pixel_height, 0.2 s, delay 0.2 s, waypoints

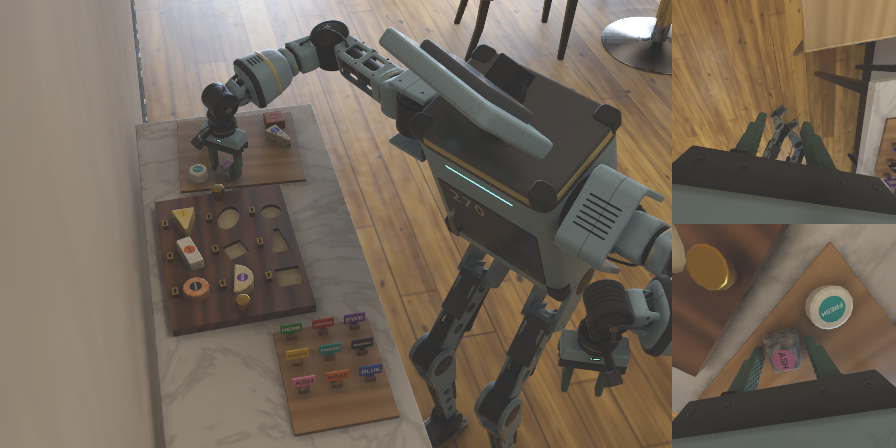R -265 1409 1725, 0 100 0, -90 0 44, 57. L 450 1259 939, 0 100 0, -99 0 16, 48. Base. Camera 1441, 1 68 73, 100 -1 0

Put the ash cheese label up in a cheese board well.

R226167034500500500477 L581385182 B500500500
